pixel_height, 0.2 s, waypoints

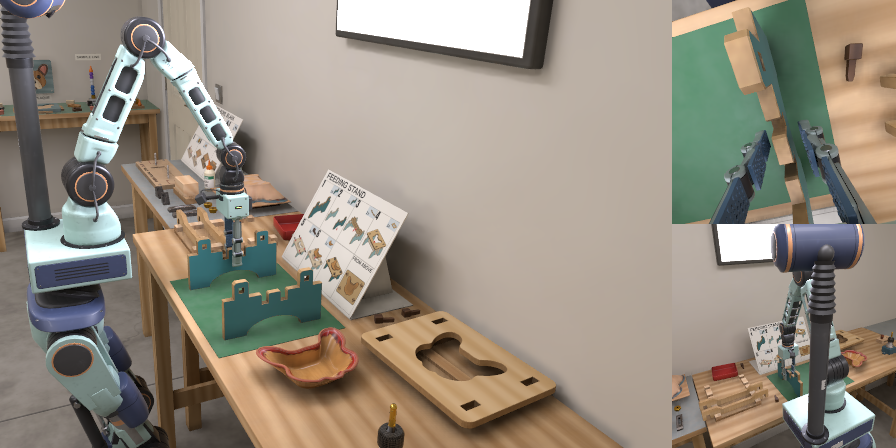R -251 688 1565, 1 100 -2, -47 2 88, 40. Base. Camera 768, 1 35 94, 100 -4 0

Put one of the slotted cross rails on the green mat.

R233249097
